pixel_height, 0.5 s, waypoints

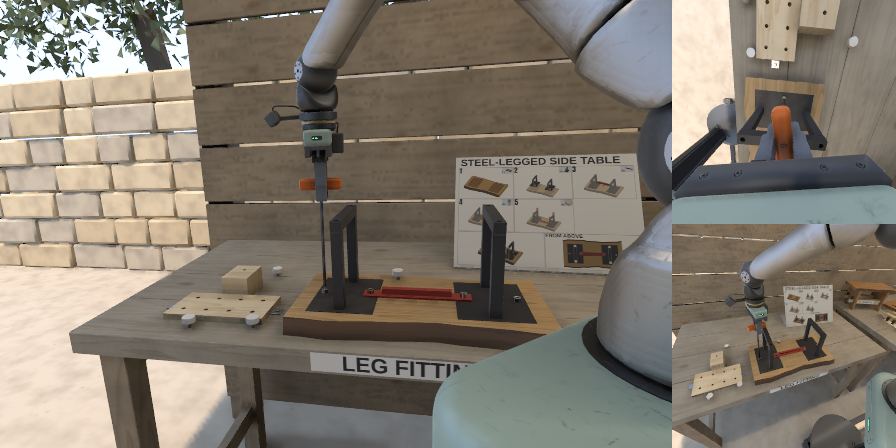R -32 120 799, 0 100 0, 4 0 100, 19. Camera 355, -1 22 98, 100 4 0

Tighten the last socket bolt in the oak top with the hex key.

R321193234500399500481
